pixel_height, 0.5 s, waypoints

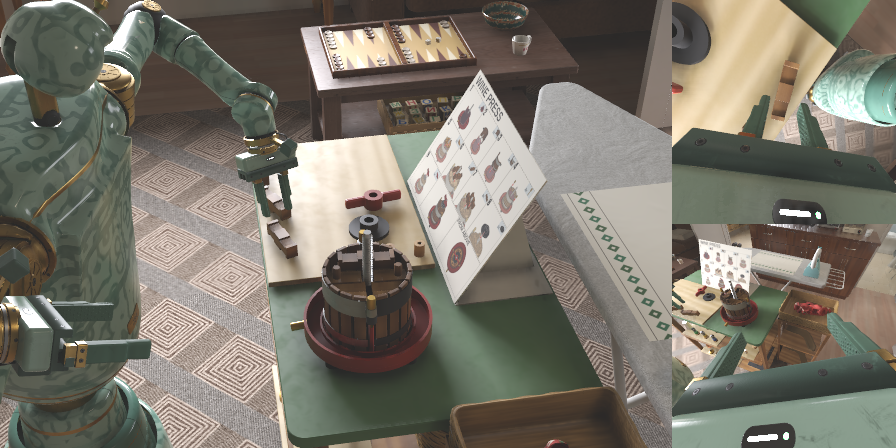R -264 721 779, 82 38 43, 54 -26 -80, 110. L -146 1078 1515, 16 95 -28, -87 0 -49, 38. Base. Camera 1172, -2 60 80, 100 3 0

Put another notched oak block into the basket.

R119329451 L274210078501505501500 B500500500
